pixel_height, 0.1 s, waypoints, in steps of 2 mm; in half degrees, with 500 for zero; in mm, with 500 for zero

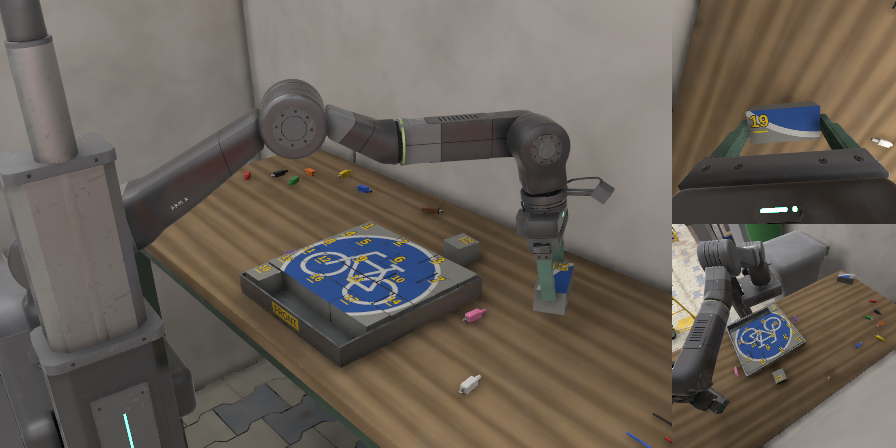R 303 618 1041, 14 99 -6, -38 0 -92, 98. Camera 1555, -3 43 90, 100 7 0

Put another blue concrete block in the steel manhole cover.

R470260481500466500490
